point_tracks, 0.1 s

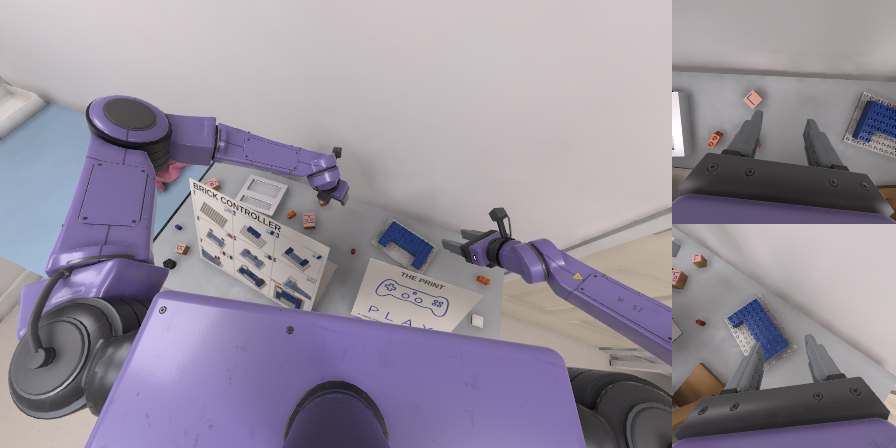R 339 43 662, -27 -14 95, 90 -40 19, 57. L -3 -88 755, 15 19 97, 88 43 -22, 58. Base. Head 8 64. Camera 766, 0 -44 -90
0: (494.5, 249.0, 0.548)
1: (444.3, 244.1, 0.654)
2: (466.2, 232.8, 0.669)
10: (327.5, 182.3, 0.639)
11: (344.9, 200.5, 0.747)
12: (323.7, 190.6, 0.764)
base: (0.000, 0.000, 0.000)
head: (0.141, 1.118)

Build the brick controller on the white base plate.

0: (465.2, 240.7, 0.564)
1: (420.6, 237.6, 0.670)
2: (442.1, 226.0, 0.685)
10: (305.3, 173.1, 0.638)
11: (325.7, 192.0, 0.748)
12: (304.3, 183.2, 0.763)
